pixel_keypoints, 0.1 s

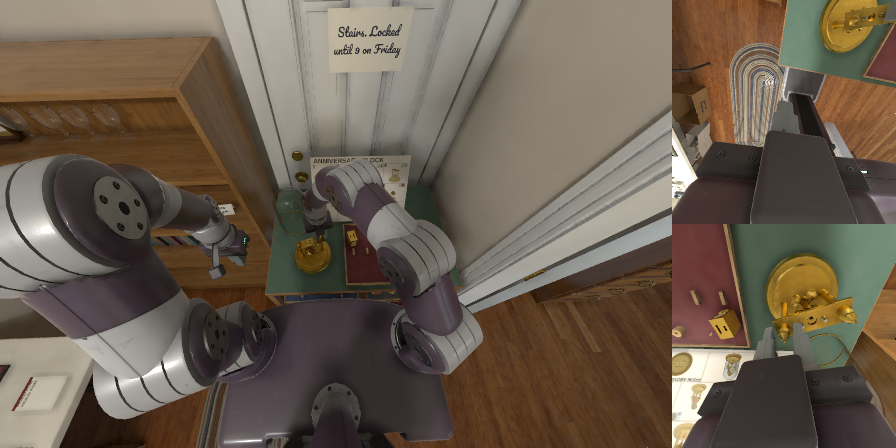R -63 44 862, 1 53 85, -97 21 -12, 26. L -265 99 624, 1 53 85, 100 -4 1, 0. Base. Camera 902, -1 -54 -84

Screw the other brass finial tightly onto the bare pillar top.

R480490501489513501477517500 L386521500409551500399551500 B500500500
